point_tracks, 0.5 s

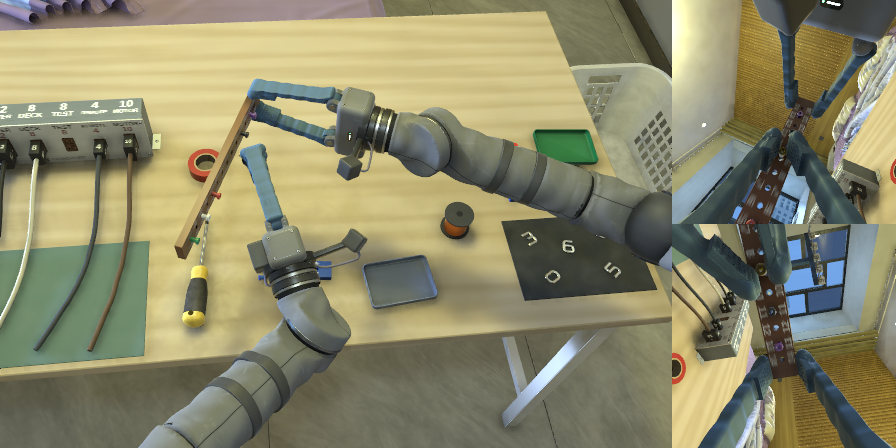R -108 -177 936, -96 -25 10, 5 -54 -84, 29. L -110 -89 882, -32 -92 24, -2 26 97, 8. Camera 942, 5 -54 -84
0: (340.0, 119.7, 0.923)
1: (260.7, 111.7, 0.956)
2: (259.1, 88.3, 0.915)
10: (280.4, 238.7, 0.853)
11: (255.0, 160.9, 0.895)
12: (252.8, 153.6, 0.868)

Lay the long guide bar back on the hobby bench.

0: (340.1, 119.6, 0.923)
1: (260.6, 108.7, 0.951)
2: (259.4, 91.2, 0.921)
10: (277.0, 263.8, 0.830)
11: (258.6, 186.4, 0.887)
12: (251.5, 178.8, 0.861)
